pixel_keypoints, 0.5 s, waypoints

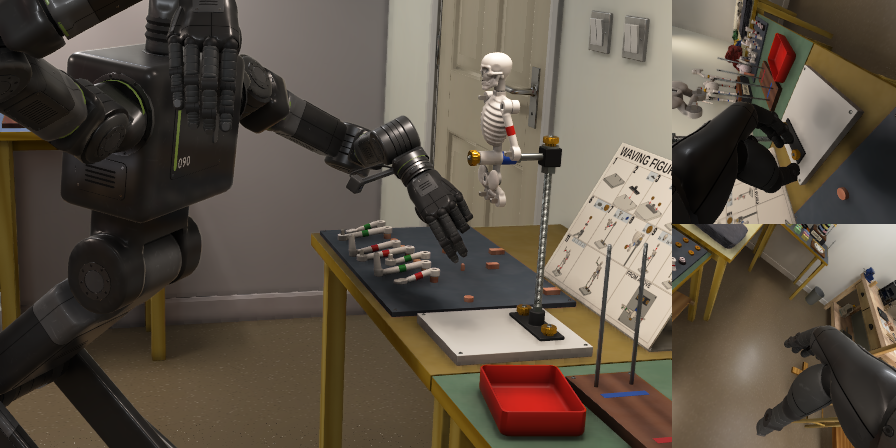R -129 -125 1214, -3 97 26, 9 26 -96, 96, tips 15 -12 123, 21 106 124, 4 106 125, -13 107 122, -28 104 102. L 203 44 1861, 51 83 24, -12 -21 97, 29, tips 15 -25 124, 24 -69 125, 7 -69 125, -10 -40 66, -22 -40 59. Base. Camera 617, 3 -97 -25

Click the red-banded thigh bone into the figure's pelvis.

R384168501385319501384344501 L581427601587512602593523602t500500500r500500500l500500500 B500500500
